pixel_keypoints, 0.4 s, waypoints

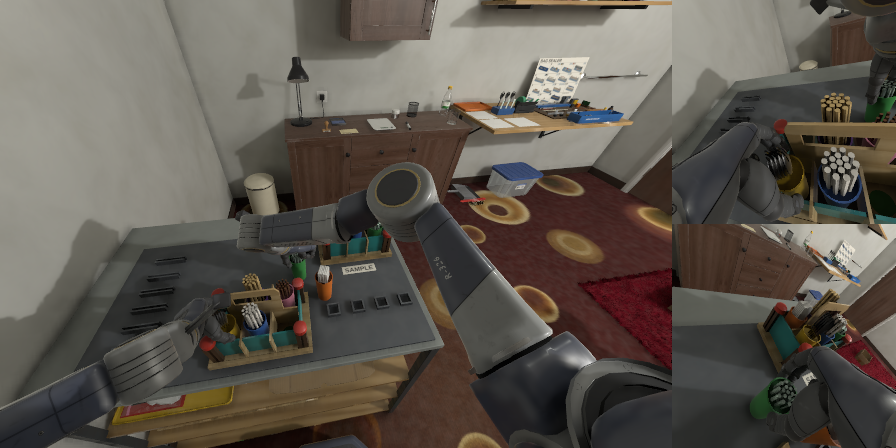R -114 100 704, -7 70 71, 65 -51 56, 42, tips 15 17 124, 24 74 125, 6 74 125, -10 40 61, -21 40 56. L -252 226 539, 26 56 79, 64 52 -57, 58, tips 15 -10 124, 24 -83 125, 7 -83 125, -10 -40 65, -22 -39 59. Base. Camera 647, 0 -74 -67

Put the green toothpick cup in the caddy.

R455476422452531435464517427t501511499i499494499m500494498r500500496l500501497 L319603369377655385364609402t500500500i501500500m500500500r500500501l501500501 B500500500
